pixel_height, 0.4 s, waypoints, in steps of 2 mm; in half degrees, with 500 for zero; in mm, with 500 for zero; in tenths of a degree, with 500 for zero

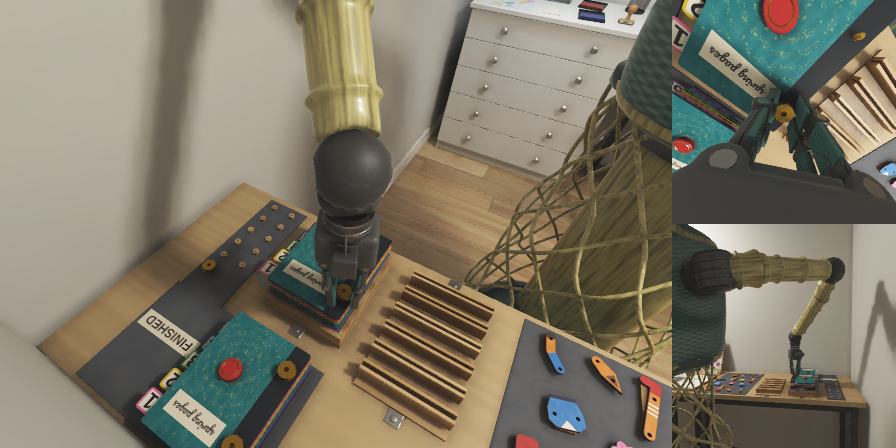R 27 474 314, 1 100 1, 99 -1 -10, 22. Base. Camera 1375, 2 72 69, 100 -3 0

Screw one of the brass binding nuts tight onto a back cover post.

R343287451500543500490 B499500500
